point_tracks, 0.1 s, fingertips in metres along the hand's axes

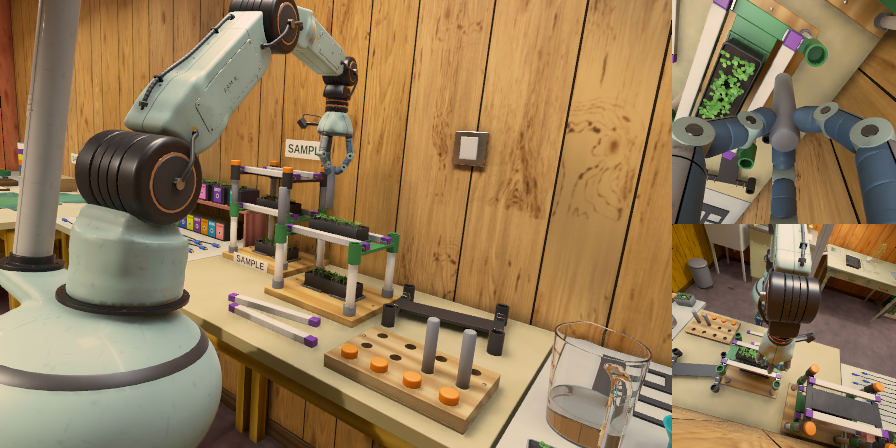R -11 -147 1117, -8 98 19, 61 -10 78, 14, tips 0 -15 145, 14 8 145, -13 7 145. Base. Camera 401, 8 -98 -19
0: (334.6, 122.7, 1.094)
1: (327.0, 168.4, 1.104)
2: (334.9, 168.4, 1.130)
3 thumb: (0.000, -0.015, 0.145)
4 index: (0.014, 0.008, 0.145)
5 middle: (-0.013, 0.007, 0.145)
base: (0.000, 0.000, 0.000)

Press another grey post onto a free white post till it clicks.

0: (331.1, 125.0, 1.124)
1: (323.4, 169.4, 1.133)
2: (331.8, 169.3, 1.162)
3 thumb: (0.000, 0.009, 0.130)
4 index: (-0.018, -0.010, 0.120)
5 middle: (0.018, -0.011, 0.120)
